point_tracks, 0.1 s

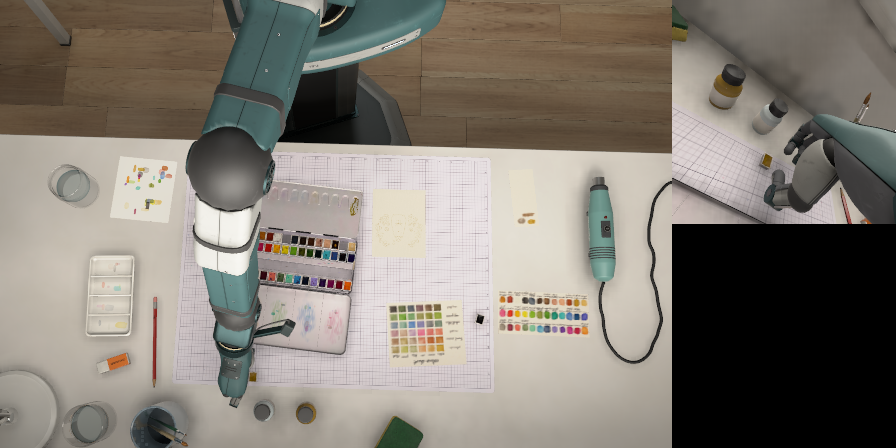R -176 287 1214, 1 19 98, -27 95 -18, 16, tips 17 25 107, 17 69 108, 6 44 74. Camera 2021, 0 -19 -98
0: (232.7, 375.8, 1.096)
1: (245.7, 363.8, 1.217)
2: (240.2, 382.3, 1.211)
3: (0.017, 0.025, 0.107)
4: (0.017, 0.069, 0.108)
5: (0.006, 0.044, 0.074)

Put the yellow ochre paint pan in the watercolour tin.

0: (234.3, 376.5, 1.099)
1: (247.1, 364.5, 1.220)
2: (241.7, 382.9, 1.213)
3: (0.017, 0.026, 0.107)
5: (0.006, 0.043, 0.075)
